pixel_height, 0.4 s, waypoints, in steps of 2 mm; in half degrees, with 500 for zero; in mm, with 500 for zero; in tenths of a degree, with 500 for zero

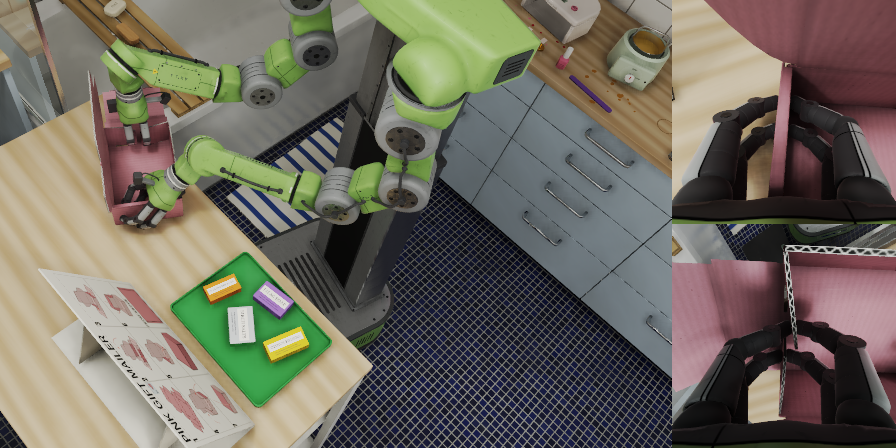R -304 1283 1007, 0 100 0, 32 0 -95, 0, tips 19 4 141, 18 17 143, -18 6 140, -18 -7 141. L -284 1289 777, -67 70 -24, -32 1 95, 5, tips 19 11 144, 18 -10 145, -18 -11 145, -18 11 142. Base. Camera 2157, 13 84 52, 99 -15 0

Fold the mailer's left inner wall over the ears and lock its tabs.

R136144438500500499500t500515490i500483493m500487494r500514494 L135225435500495502495t499494498i500511495m500512495r500499500 B500500500
